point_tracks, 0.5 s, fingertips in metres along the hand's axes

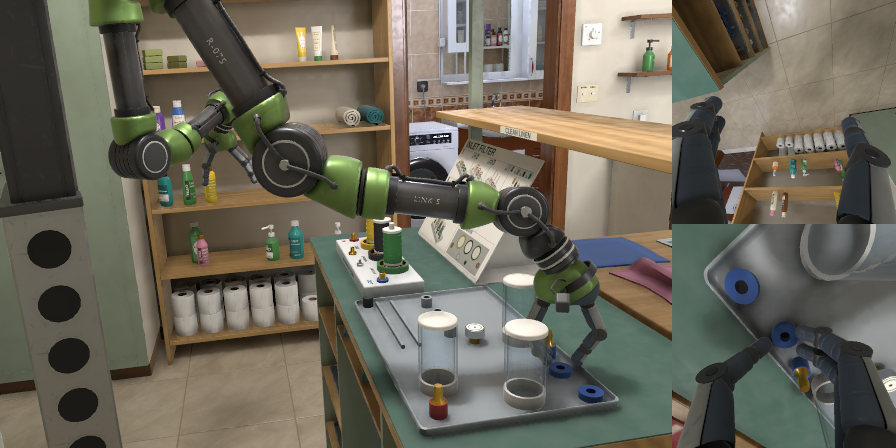R 347 199 910, 5 96 26, -95 -4 32, 26, tips 0 -22 145, 12 21 146, -12 21 146. L -295 -125 1647, 15 90 41, -97 6 23, 126, tips 0 75 145, 12 -74 147, -12 -74 147. Base. Camera 1345, -5 -96 -26
0: (565.0, 279.2, 0.879)
1: (577.2, 354.3, 0.903)
2: (545.2, 351.1, 0.918)
3 thumb: (0.000, -0.022, 0.145)
4 index: (0.012, 0.021, 0.146)
5 middle: (-0.012, 0.021, 0.146)
10: (218.6, 136.6, 1.597)
11: (204.5, 180.0, 1.663)
12: (253.5, 175.9, 1.630)
13 thumb: (0.000, 0.075, 0.145)
14 index: (0.012, -0.074, 0.147)
15 middle: (-0.012, -0.074, 0.147)
base: (0.000, 0.000, 0.000)

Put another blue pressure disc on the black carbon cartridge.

0: (564.7, 283.9, 0.881)
1: (576.9, 358.6, 0.905)
2: (545.0, 355.4, 0.920)
4 index: (0.012, 0.022, 0.147)
10: (218.6, 136.5, 1.597)
11: (204.6, 180.0, 1.663)
12: (253.5, 175.9, 1.630)
